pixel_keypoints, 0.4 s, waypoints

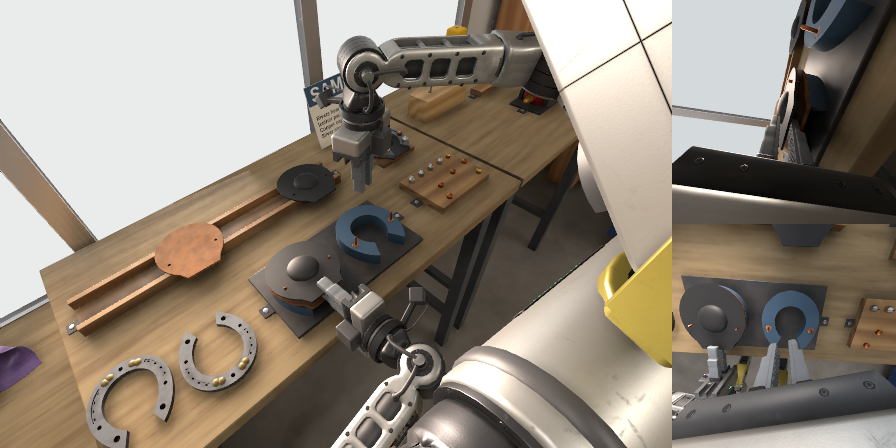R 48 -77 649, 6 70 71, 53 -63 57, 14. L -16 112 623, -65 -42 63, 14 75 65, 13. Base. Camera 582, -6 -69 -72

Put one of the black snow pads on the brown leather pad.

R527345505 L541660488493604488490588493 B500500500
